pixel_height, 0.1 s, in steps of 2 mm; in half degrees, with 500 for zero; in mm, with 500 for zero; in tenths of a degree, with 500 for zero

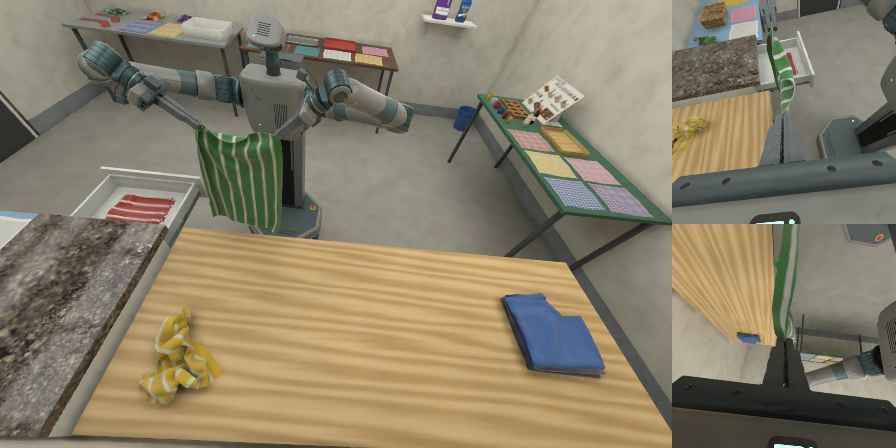R -423 481 784, 78 62 -7, 9 0 100, 3. L -146 483 762, -71 71 6, 9 0 100, 2. Base. Camera 1752, 8 77 63, 99 -11 0

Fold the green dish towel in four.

R193123635500500500503 L276135634500500499498 B497505500
